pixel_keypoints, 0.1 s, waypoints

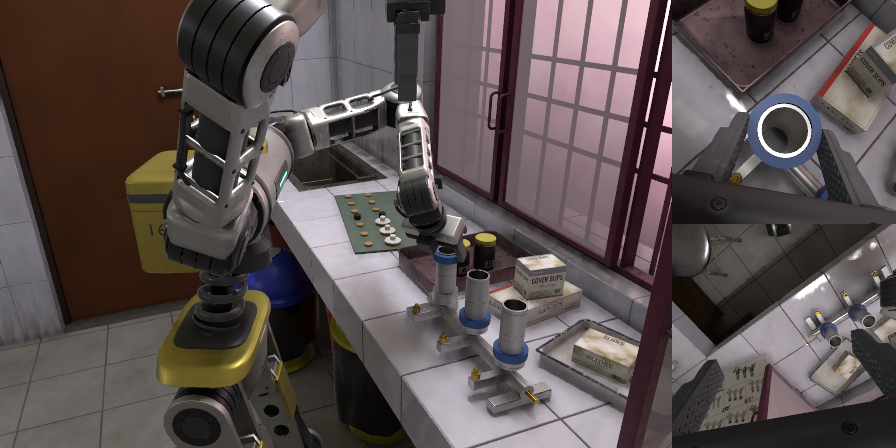R 85 -176 675, 4 92 40, 6 -40 91, 110. L 227 57 1123, 39 51 77, 81 21 -55, 59. Base. Camera 1506, -4 -92 -40

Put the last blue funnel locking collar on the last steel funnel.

R569136499 L593494500623545502593534497 B500500500
